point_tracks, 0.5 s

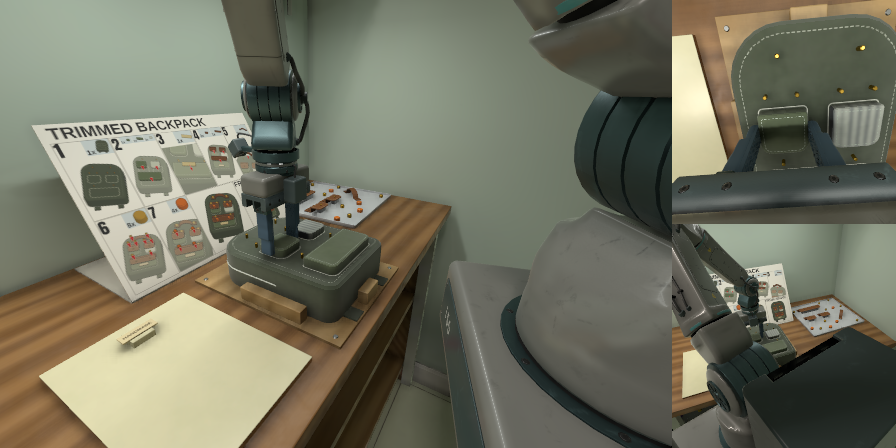R -94 27 513, -3 91 41, 50 -34 80, 53. Base. Camera 324, 3 -92 -40
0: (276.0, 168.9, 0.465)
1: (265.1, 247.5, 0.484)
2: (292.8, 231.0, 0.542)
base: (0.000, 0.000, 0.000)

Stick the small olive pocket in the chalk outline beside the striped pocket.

0: (276.1, 170.2, 0.465)
1: (267.4, 247.2, 0.489)
2: (290.9, 233.2, 0.539)
